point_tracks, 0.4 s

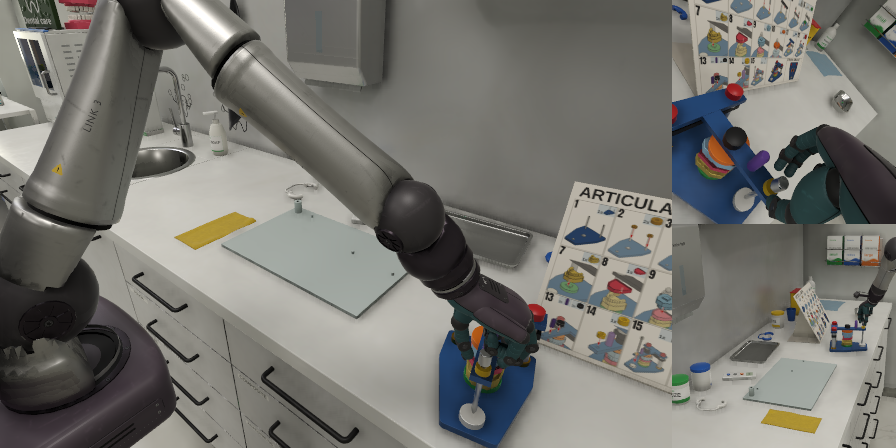R 196 168 528, 3 87 50, 99 4 -13, 27, tips 15 26 124, 23 67 125, 6 68 125, -10 40 62, -22 39 56. Base. Camera 549, -1 -88 -48
0: (500.7, 278.3, 0.468)
1: (465.8, 349.8, 0.531)
2: (503.3, 352.8, 0.525)
3: (0.015, 0.026, 0.124)
4: (0.023, 0.067, 0.125)
5: (0.006, 0.068, 0.125)
6: (-0.010, 0.040, 0.062)
7: (-0.022, 0.039, 0.056)
base: (0.000, 0.000, 0.000)

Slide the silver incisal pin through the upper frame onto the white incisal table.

0: (505.0, 234.2, 0.440)
1: (467.5, 315.3, 0.503)
2: (507.3, 318.0, 0.497)
3: (0.015, 0.025, 0.124)
5: (0.006, 0.069, 0.125)
6: (-0.010, 0.040, 0.065)
7: (-0.021, 0.039, 0.060)
